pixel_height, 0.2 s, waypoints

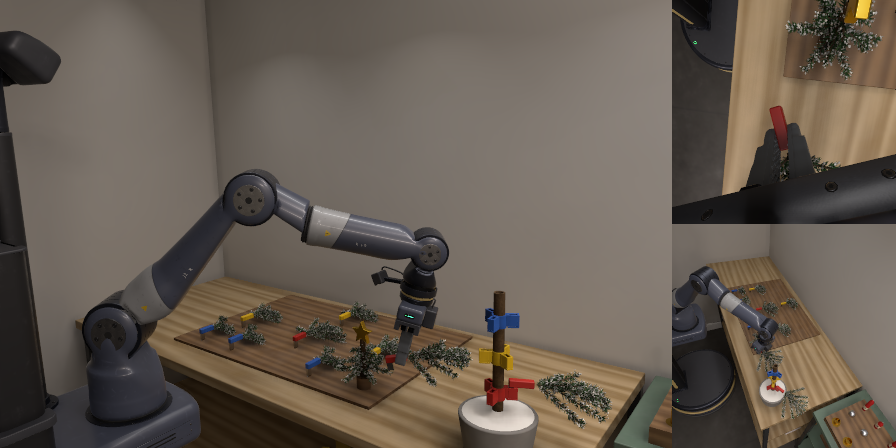R 113 461 1056, -22 97 7, 28 -1 96, 11. Base. Camera 590, -1 18 98, 100 4 0

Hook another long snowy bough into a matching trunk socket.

R398351148501527493489 B500500500
